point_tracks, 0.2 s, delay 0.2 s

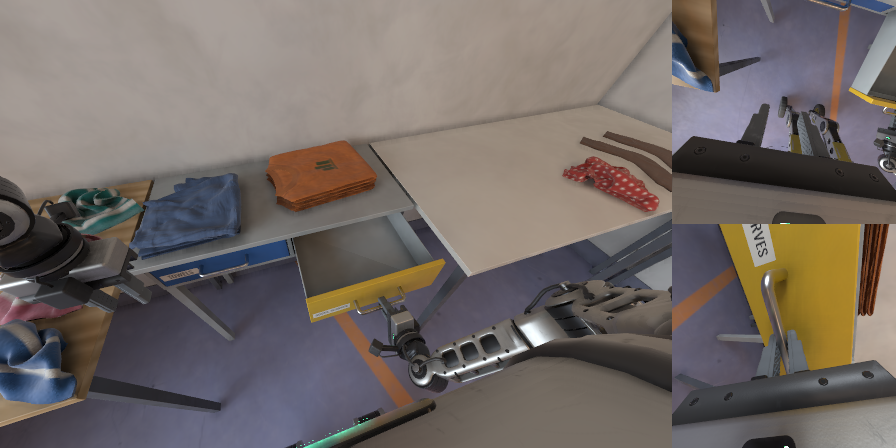R 134 228 660, -26 -37 89, -13 -90 -42, 12. L -343 123 378, 0 66 75, 96 -22 19, 40. Base. Head -17 49. Camera 1347, 0 -66 -75
0: (404.2, 336.9, 0.553)
1: (382.2, 306.9, 0.667)
2: (381.7, 298.5, 0.653)
10: (59.2, 258.9, 0.287)
11: (145.7, 293.4, 0.384)
12: (104.3, 303.6, 0.372)
base: (0.000, 0.000, 0.000)
head: (-0.299, 0.848)

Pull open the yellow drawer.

0: (407.8, 344.9, 0.542)
1: (384.5, 311.8, 0.653)
2: (384.2, 306.5, 0.645)
10: (59.3, 259.0, 0.288)
11: (145.7, 293.4, 0.384)
12: (104.4, 303.7, 0.372)
head: (-0.297, 0.848)
